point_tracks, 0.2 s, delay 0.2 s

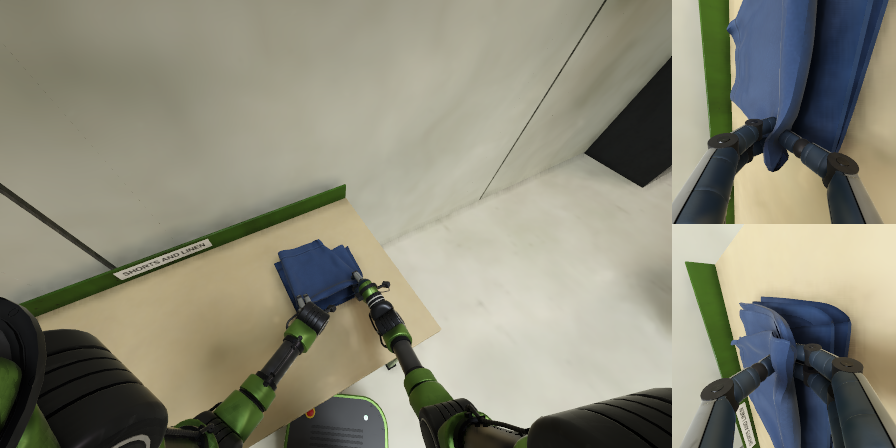R 70 217 1018, -34 -13 93, 31 92 24, 4, tips 0 -11 144, 12 10 144, -12 9 146. L -111 288 964, -30 -18 94, 30 92 27, 3, tips 0 3 142, 12 -14 149, -12 -20 145. Base. Head 4 53. Camera 1837, 0 -60 -80
0: (367.8, 291.6, 0.906)
1: (352.6, 277.2, 1.015)
2: (354.4, 282.6, 1.021)
3: (0.000, -0.011, 0.144)
4: (0.012, 0.010, 0.144)
5: (-0.012, 0.009, 0.146)
10: (311.5, 320.0, 0.852)
11: (305.2, 305.4, 0.967)
12: (303.1, 300.1, 0.961)
13: (0.000, 0.003, 0.142)
14: (0.012, -0.014, 0.149)
15: (-0.012, -0.020, 0.145)
base: (0.000, 0.000, 0.000)
head: (0.077, 0.921)

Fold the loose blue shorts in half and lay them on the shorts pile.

0: (368.1, 292.1, 0.907)
1: (353.0, 278.0, 1.016)
2: (354.5, 282.6, 1.021)
3: (0.000, 0.011, 0.132)
4: (0.012, -0.005, 0.138)
5: (-0.012, -0.011, 0.136)
10: (311.7, 320.7, 0.852)
11: (305.2, 305.7, 0.967)
12: (303.4, 301.1, 0.961)
13: (0.000, -0.015, 0.131)
14: (0.012, 0.016, 0.135)
15: (-0.012, -0.011, 0.141)
